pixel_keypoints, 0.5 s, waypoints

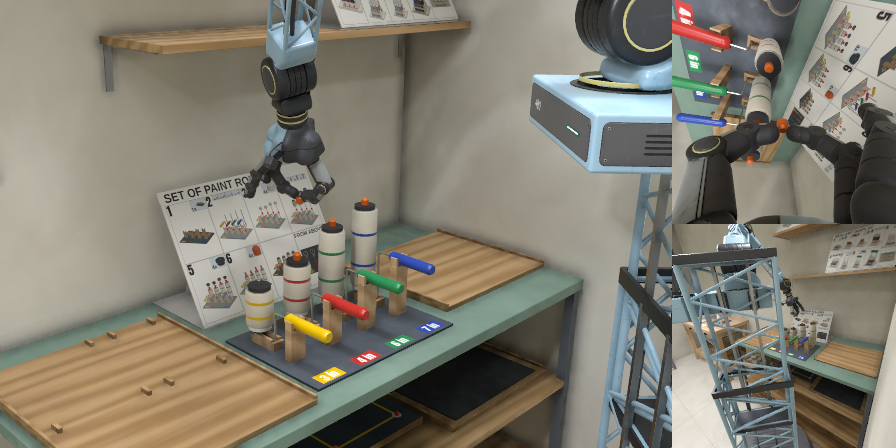R -74 -55 1668, 5 80 60, -86 -27 43, 7, tips 0 -18 158, 30 103 172, 0 13 161, -30 103 172. Base. Camera 750, 1 -95 -32

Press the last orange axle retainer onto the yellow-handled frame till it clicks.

R430459471440534473431530471t500503498i500505497m500496498r500504497 B500500500
